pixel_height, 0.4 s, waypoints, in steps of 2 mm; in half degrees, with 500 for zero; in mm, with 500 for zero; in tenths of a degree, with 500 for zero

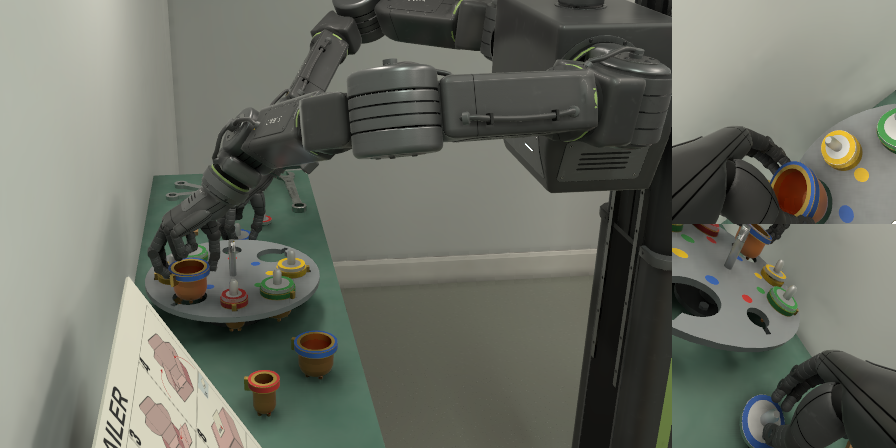R -149 601 1350, 0 100 0, -84 0 -54, 19, tips 13 24 104, 20 56 105, 6 55 105, -9 34 55, -18 33 50. L -198 532 1098, 0 100 0, 98 0 21, 49, tips 14 -8 105, 20 -70 105, 5 -70 105, -9 -36 47, -19 -36 42. Base. Camera 1419, 0 39 92, 100 -1 0

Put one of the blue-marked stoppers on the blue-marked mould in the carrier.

R243245401500500500487t500506500i500492500m500492500r500500500l500500500 L189285428500500500485t500490499i500506500m500504499r500500500l500500500 B500500500
